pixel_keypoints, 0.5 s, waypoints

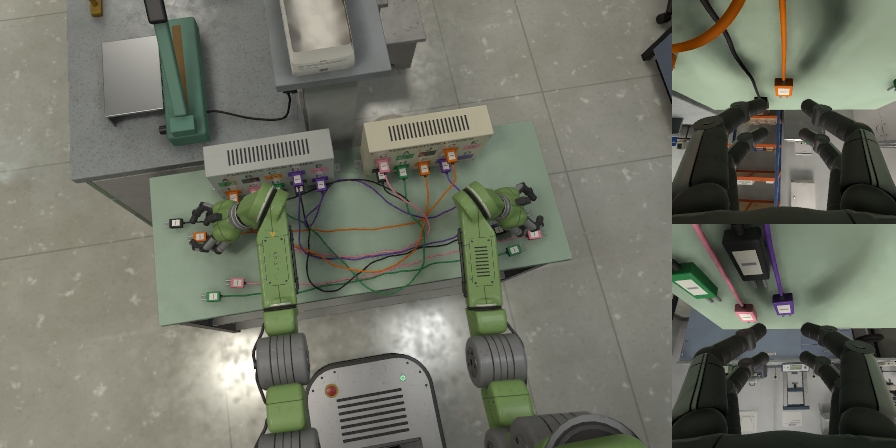R 462 -32 1150, 72 3 70, -20 -95 25, 37, tips 19 -26 147, 18 26 146, -18 26 146, -18 -26 146. L -320 19 1137, -73 23 65, 8 96 -25, 36, tips 19 26 147, 18 -27 146, -18 -26 146, -18 26 146. Base. Camera 2014, 0 -25 -97

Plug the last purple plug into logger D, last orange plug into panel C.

R662488527688500528678469527i500500500m500500500r500501500 L393498529364534526364497528i500499500m500500500r500499500 B500500500
